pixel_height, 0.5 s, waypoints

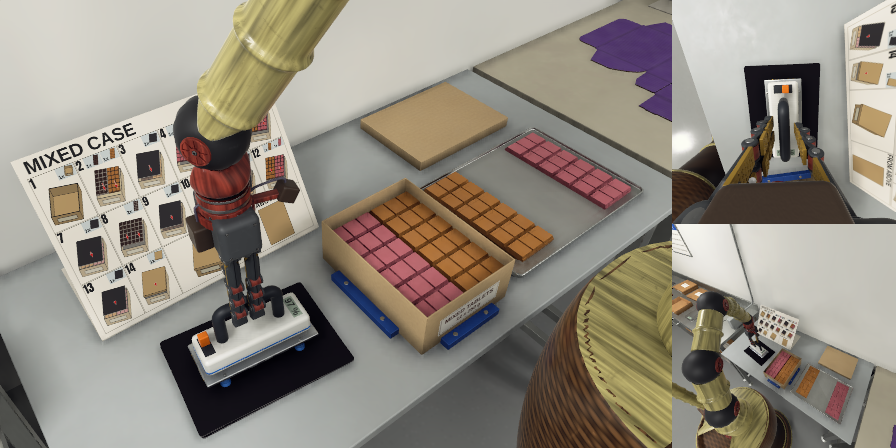R -139 644 527, -1 100 -1, -50 0 86, 32. Base. Camera 778, -1 69 72, 100 1 0

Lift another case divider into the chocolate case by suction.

R200333114493499512500 B500500500
